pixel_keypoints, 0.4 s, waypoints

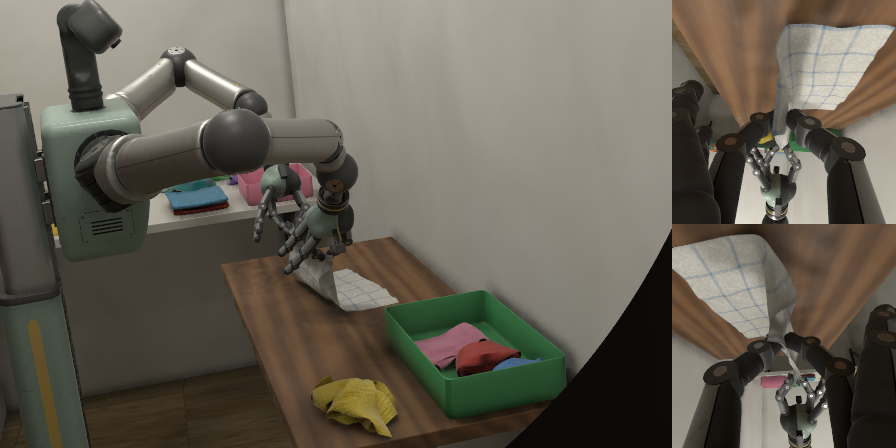R -21 60 1837, -10 66 75, -95 15 -26, 0, tips 0 -10 146, 23 83 143, 0 7 148, -23 84 143. L -99 6 2044, 24 90 -36, 95 -15 27, 0, tips 0 10 146, 23 -78 145, 0 -5 149, -23 -78 145. Base. Camera 686, -9 -96 -27

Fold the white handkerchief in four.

R512493507507552506498553505t500512495i500505496m500482492r500505497 L455442506469513505459514504t500490496i500499500m500518491r500500500 B500500500
